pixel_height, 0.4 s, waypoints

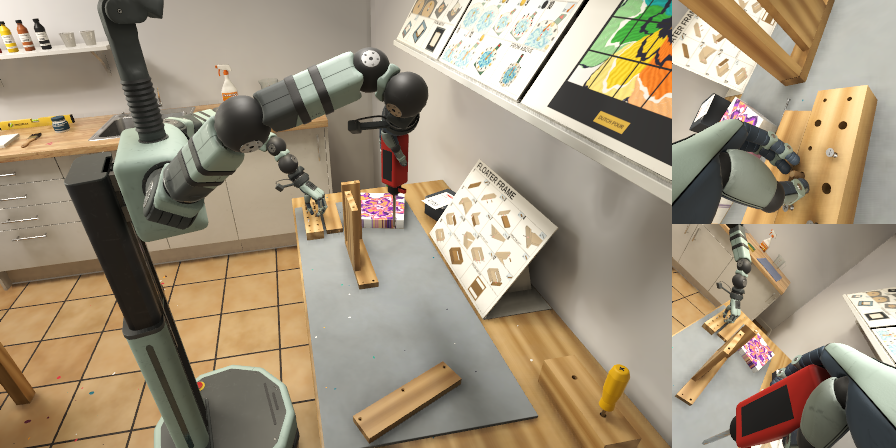R 83 343 796, -2 99 14, 0 -14 99, 25, tips -17 18 96, 18 50 103, 5 61 105, -12 61 102. L -123 760 1317, -1 100 -1, -92 0 38, 15, tips 13 -26 104, 20 -52 106, 5 -53 105, -8 -34 56. Base. Camera 816, -3 53 85, 100 7 0

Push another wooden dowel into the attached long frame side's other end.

R386157474500500500485t524546483i499480489m499485495r503491498 L315212053500500500488t500493499i500507499m500505499r500500500 B500500500
